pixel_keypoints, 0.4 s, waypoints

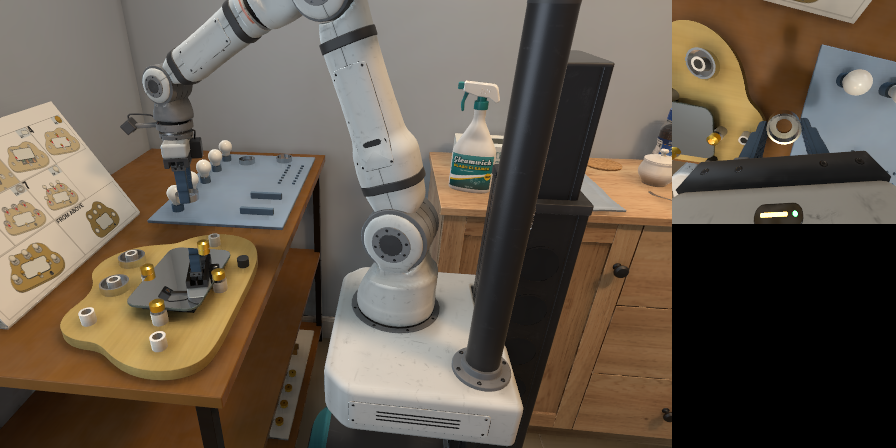R -315 -67 952, 0 89 46, -17 -45 88, 47. Base. Camera 1261, 0 -89 -46

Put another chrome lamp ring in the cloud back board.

R296405347308509355312488354 B500500500
